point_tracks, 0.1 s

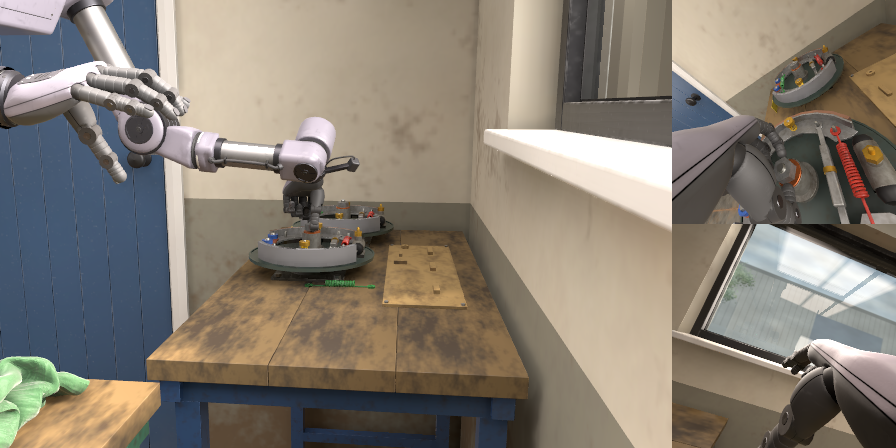R -213 -96 692, 72 62 30, 69 -62 -37, 96, tips 15 -12 123, 26 105 124, 5 106 125, -16 106 122, -40 102 103. L -53 12 1314, -1 98 19, 26 18 -95, 20, tips 15 -22 108, 23 -71 110, 5 -44 74, -11 -40 66, -27 -37 59. Base. Camera 346, 0 -98 -19
0: (53.8, 63.6, 0.656)
1: (116.9, 171.7, 0.714)
2: (176.2, 102.4, 0.671)
3: (0.015, -0.012, 0.123)
4: (0.026, 0.105, 0.124)
5: (0.005, 0.106, 0.125)
6: (-0.016, 0.106, 0.122)
7: (-0.040, 0.102, 0.103)
10: (310.2, 172.7, 1.292)
11: (312.1, 230.5, 1.295)
12: (308.0, 226.9, 1.334)
13: (0.015, -0.022, 0.108)
14: (0.023, -0.071, 0.110)
15: (0.005, -0.044, 0.074)
16: (-0.011, -0.040, 0.066)
17: (-0.027, -0.037, 0.059)
base: (0.000, 0.000, 0.000)

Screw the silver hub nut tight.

0: (53.7, 63.6, 0.656)
1: (116.8, 171.7, 0.714)
2: (176.2, 102.4, 0.671)
10: (310.2, 173.2, 1.292)
11: (311.9, 230.9, 1.297)
12: (308.1, 227.5, 1.333)
13: (0.015, -0.024, 0.108)
14: (0.023, -0.068, 0.110)
15: (0.005, -0.043, 0.074)
16: (-0.012, -0.040, 0.065)
17: (-0.027, -0.038, 0.059)
